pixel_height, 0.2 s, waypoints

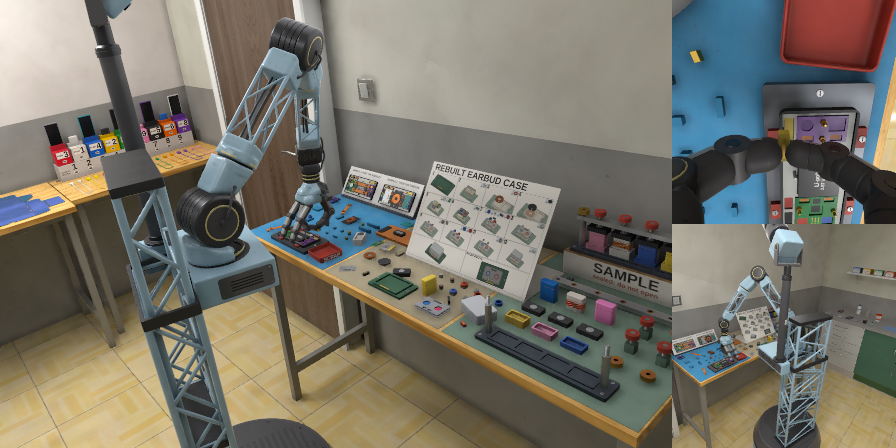R -167 796 1768, -4 100 -4, -81 -5 -58, 2, tips 0 -14 158, 30 115 164, 0 11 161, -30 115 164. Camera 851, -5 41 91, 99 12 0

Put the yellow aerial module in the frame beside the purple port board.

R314232037500494501499t500501499i500500500m500497499r500500500
